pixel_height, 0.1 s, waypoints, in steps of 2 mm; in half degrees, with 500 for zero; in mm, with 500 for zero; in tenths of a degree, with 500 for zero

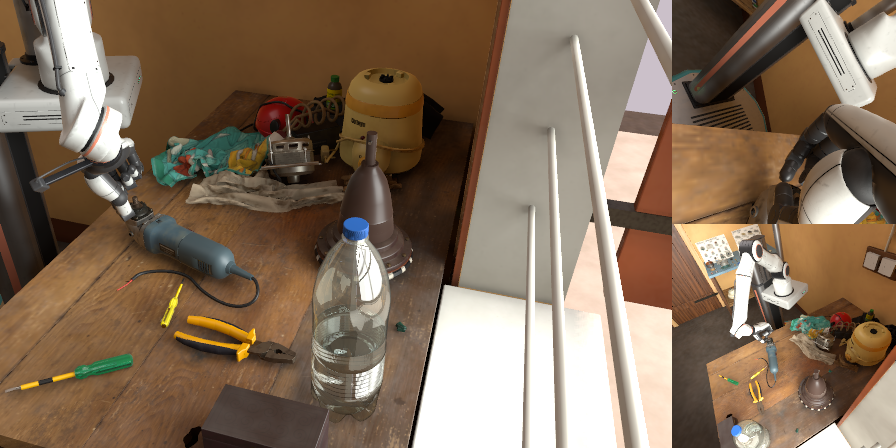R -398 686 1029, 24 96 16, -54 -1 84, 0, tips 24 55 155, 26 80 157, 9 61 104, -14 57 93, -30 56 84. Base. Camera 1511, 2 56 83, 100 -3 0

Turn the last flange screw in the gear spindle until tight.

R124211412500510500500t500503500i500497500m500501501r500500500l500500500 B500500500
